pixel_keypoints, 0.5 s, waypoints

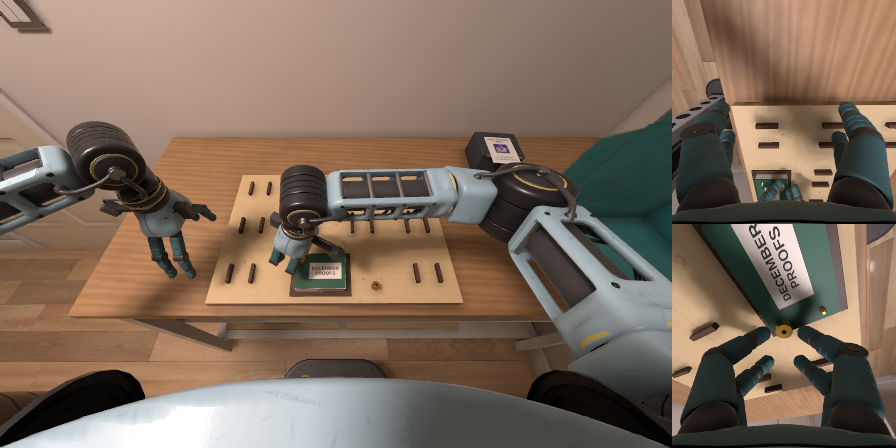R -92 64 526, -21 46 86, -43 75 -50, 27, tips 18 -21 131, 19 22 131, -19 19 131, -19 -19 130. L -292 37 492, 0 56 83, 1 -83 56, 112, tips 19 65 131, 19 -65 131, -19 -66 131, -19 65 131. Base. Head 0 56. Camera 539, 0 -56 -83

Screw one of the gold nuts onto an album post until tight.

R458497515451546470464563486t500499500i500500500m500502500r500499500 L321471500367487500345571500t500500500i500500500m500499500r500500500 B500500500
